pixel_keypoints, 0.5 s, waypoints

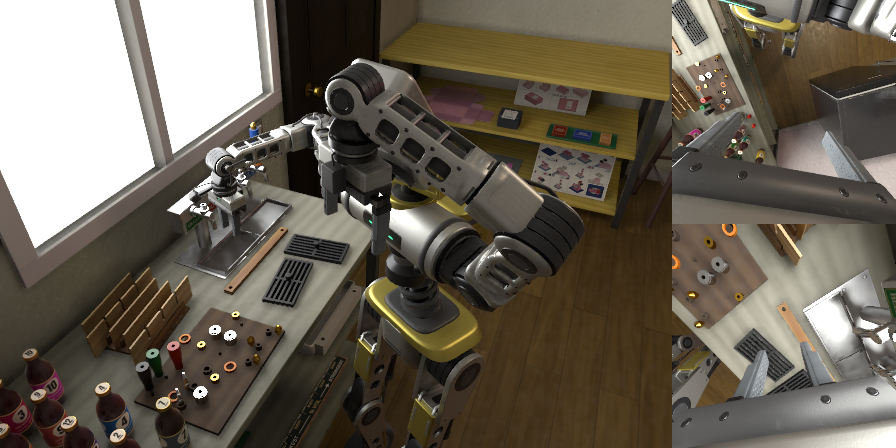R -293 9 1508, 1 80 60, -70 -42 57, 45. L 26 1 809, 1 81 59, 57 48 -67, 110. Base. Camera 1124, -1 -81 -59

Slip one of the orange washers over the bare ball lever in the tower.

R384541410400602416381588411 L517395500 B500500500
